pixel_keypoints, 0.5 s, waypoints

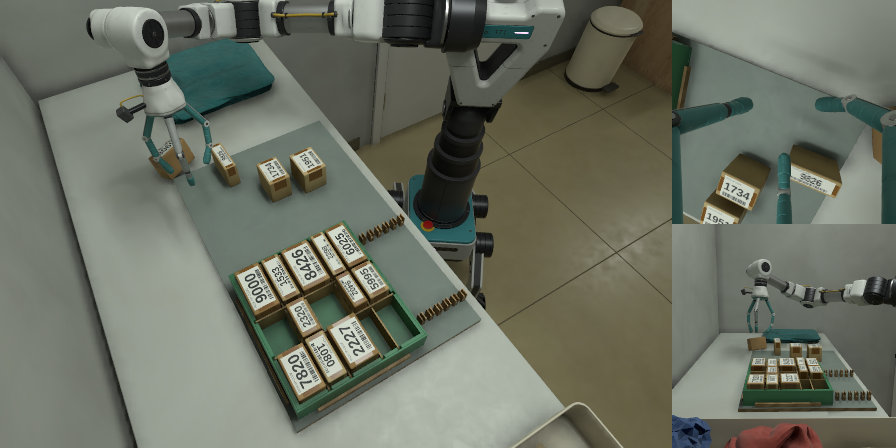R -318 -118 982, 9 74 66, -33 -61 72, 76, tips 0 -44 199, 38 22 200, -38 23 200. Base. Camera 875, -1 -57 -82

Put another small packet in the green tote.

R288294607331364607306358590i500500500m499500500 B500500500
